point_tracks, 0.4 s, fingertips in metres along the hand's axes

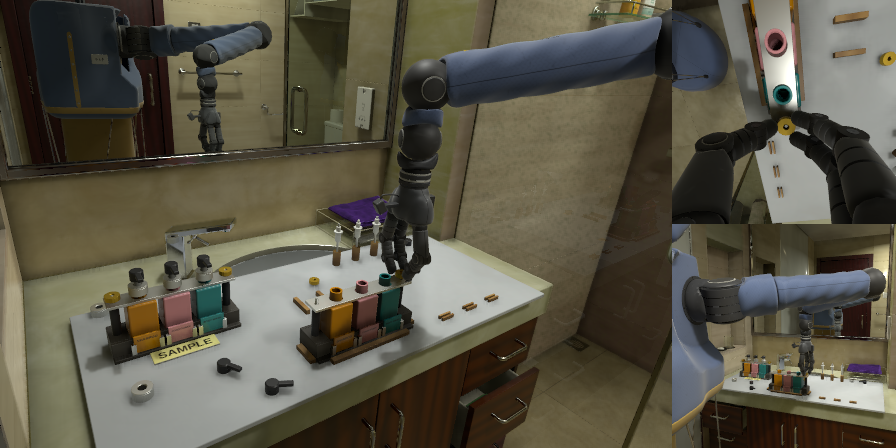R 138 89 895, -6 93 36, -40 -36 85, 16, tips 0 -20 176, 15 18 178, -15 18 178. Base. Camera 1348, 6 -93 -37
0: (409.3, 211.7, 0.851)
1: (406.7, 270.3, 0.879)
2: (397.6, 262.6, 0.910)
3 thumb: (0.000, -0.020, 0.176)
4 index: (0.015, 0.018, 0.178)
5 middle: (-0.015, 0.018, 0.178)
base: (0.000, 0.000, 0.000)

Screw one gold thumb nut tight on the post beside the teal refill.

0: (410.5, 206.9, 0.848)
1: (413.1, 264.6, 0.883)
2: (393.4, 259.3, 0.900)
3 thumb: (0.000, -0.022, 0.176)
4 index: (0.015, 0.021, 0.178)
5 middle: (-0.015, 0.023, 0.178)
